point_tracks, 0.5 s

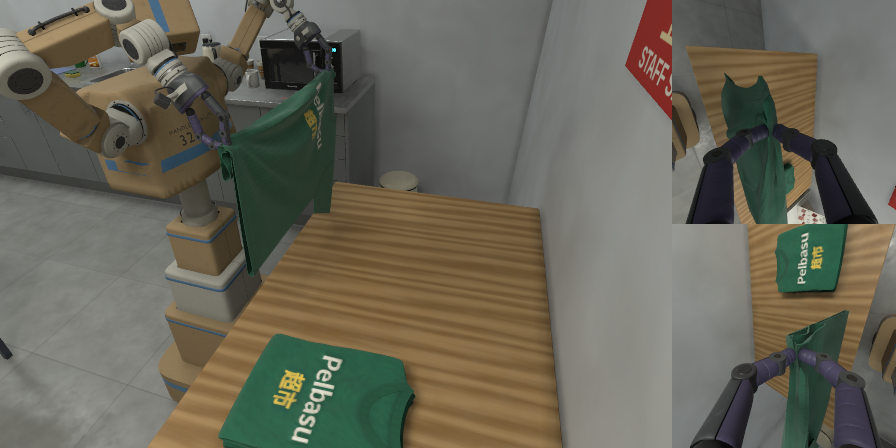R -225 -176 863, 61 75 26, -72 39 58, 1, tips 0 6 143, 0 24 144. L -22 -505 1333, 61 75 26, 72 -38 -58, 1, tips 0 -6 143, 0 -24 145. Base. Camera 845, -4 -83 -56
0: (186.0, 90.6, 0.831)
1: (229.7, 135.9, 0.857)
2: (224.0, 140.9, 0.869)
3: (0.000, 0.006, 0.143)
4: (0.000, 0.024, 0.144)
10: (304.8, 33.3, 1.301)
11: (330.6, 63.7, 1.327)
12: (325.9, 67.7, 1.339)
13: (0.000, -0.006, 0.143)
14: (0.000, -0.024, 0.145)
base: (0.000, 0.000, 0.000)

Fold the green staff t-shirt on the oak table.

0: (199.9, 99.9, 0.831)
1: (243.3, 144.7, 0.856)
2: (237.7, 149.5, 0.868)
3: (0.000, 0.027, 0.127)
4: (0.000, -0.012, 0.127)
10: (313.2, 39.6, 1.305)
11: (339.0, 69.7, 1.330)
12: (334.5, 73.4, 1.341)
13: (0.000, -0.027, 0.127)
14: (0.000, 0.013, 0.126)
